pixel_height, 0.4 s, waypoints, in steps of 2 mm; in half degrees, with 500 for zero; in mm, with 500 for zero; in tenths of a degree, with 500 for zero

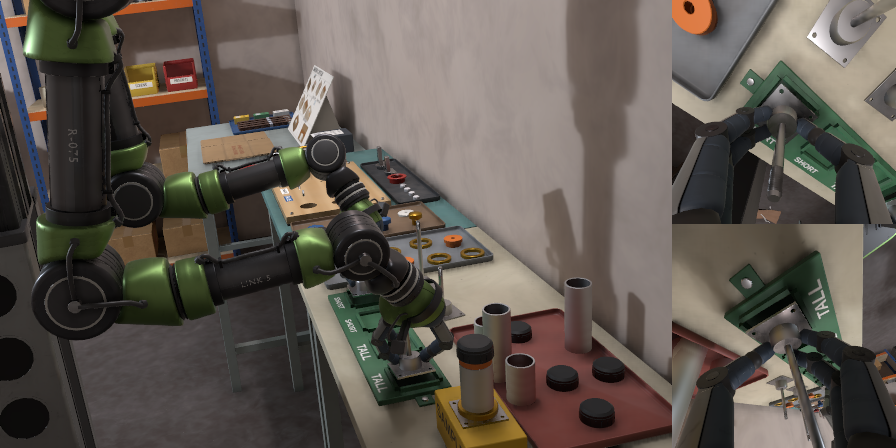R 56 551 970, -1 90 44, -97 -13 23, 20, tips 0 -18 144, 12 25 147, -12 12 144. L -4 549 1253, -2 100 1, 74 2 -67, 24, tips 0 21 144, 12 -21 146, -12 -20 146. Base. Camera 1439, -3 33 94, 99 10 0

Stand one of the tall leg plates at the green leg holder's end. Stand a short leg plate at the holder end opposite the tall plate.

R414355441515502506484t500510496i500481494m500502501 L365285438504500503486t500479491i500520493m500519493 B500501500
